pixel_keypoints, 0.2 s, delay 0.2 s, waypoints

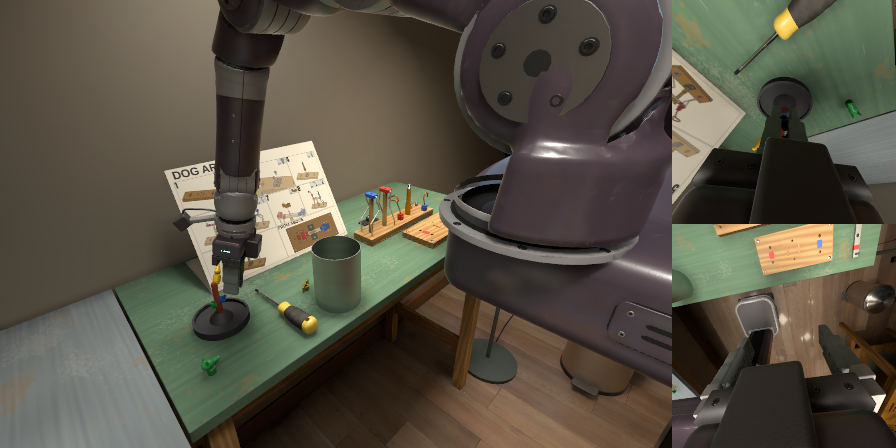R 344 -241 744, 4 90 43, 74 -32 59, 94. L -200 117 646, -17 87 46, -5 46 -89, 13. Base. Camera 466, -4 -90 -43

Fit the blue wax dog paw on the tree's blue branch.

R660249501639343500663334500 L397510496393595503397585486 B501500500
